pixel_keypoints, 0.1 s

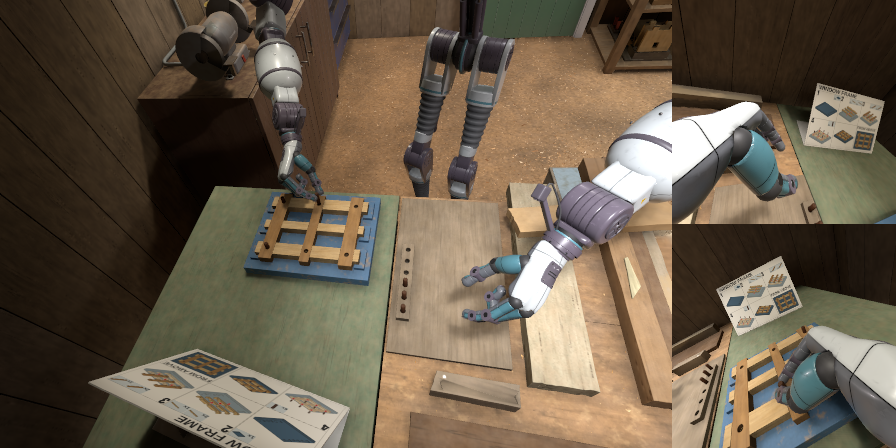R -63 -91 1074, 69 72 10, -67 69 -29, 0, tips 21 44 153, 25 71 155, 9 55 79. L 260 140 698, -63 34 70, 18 -81 56, 28, tips 22 -24 153, 22 -92 155, 9 -55 93. Camera 892, -13 -60 -79

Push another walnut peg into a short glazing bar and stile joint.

R449410505t501510497i502489497m500500500 L696586500633588502634626498t500500500i500500500m500500500
